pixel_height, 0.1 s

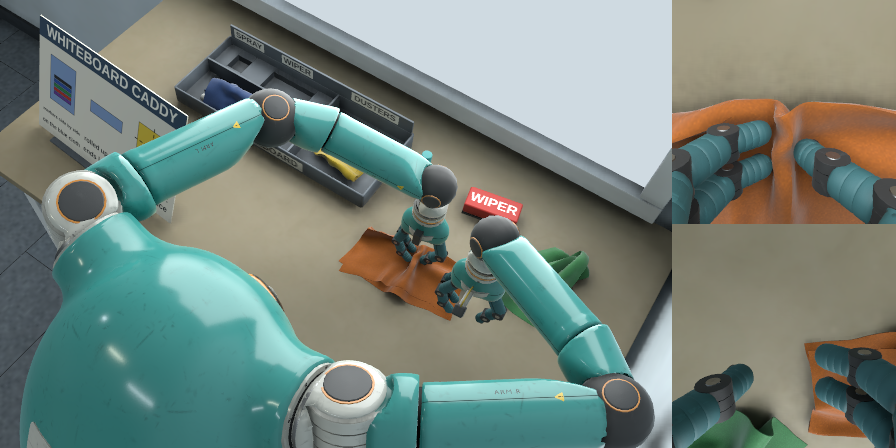R 261 1164 553, 0 100 -1, -87 0 50, 37, tips 0 -28 146, 12 27 146, -12 27 147. L 194 1246 707, -1 100 0, 87 1 -50, 13, tips 0 15 146, 12 -16 146, -12 -14 147. Base. Camera 1264, 2 85 53, 100 -3 0

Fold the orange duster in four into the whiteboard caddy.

R466308099500500500501t500500500i500500500m500500500 L416255014500500500490t500494500i500505500m500505500
